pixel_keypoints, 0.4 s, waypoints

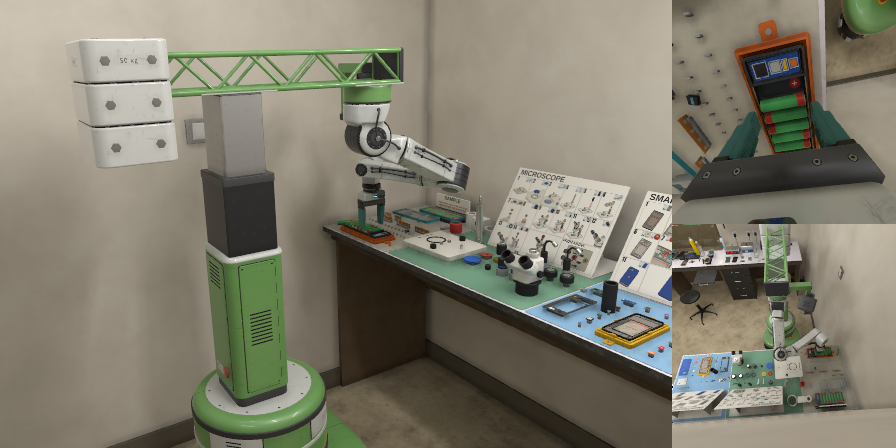R 135 -6 2226, 2 96 30, -86 17 -49, 72. Base. Camera 671, -3 -96 -28

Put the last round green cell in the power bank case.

R522442527533482532509487536 B500500500
